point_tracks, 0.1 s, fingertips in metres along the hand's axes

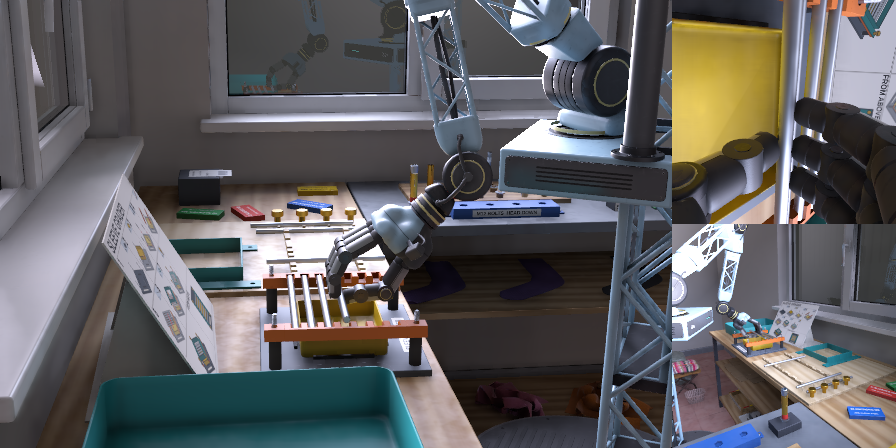R 14 108 1534, -73 67 13, -68 -69 -26, 6, tips 0 -15 175, 30 15 178, 0 15 178, -30 15 178. Base. Camera 627, 0 -96 -28
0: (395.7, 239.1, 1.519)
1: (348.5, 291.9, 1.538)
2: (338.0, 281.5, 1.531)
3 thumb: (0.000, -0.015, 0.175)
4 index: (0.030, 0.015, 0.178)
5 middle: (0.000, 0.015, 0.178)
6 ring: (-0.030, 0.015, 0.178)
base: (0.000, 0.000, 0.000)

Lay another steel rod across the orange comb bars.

0: (395.6, 241.5, 1.520)
1: (347.2, 293.1, 1.538)
2: (339.2, 285.2, 1.533)
3 thumb: (0.000, 0.002, 0.167)
4 index: (0.030, 0.005, 0.174)
5 middle: (0.000, 0.006, 0.174)
6 ring: (-0.030, 0.005, 0.174)
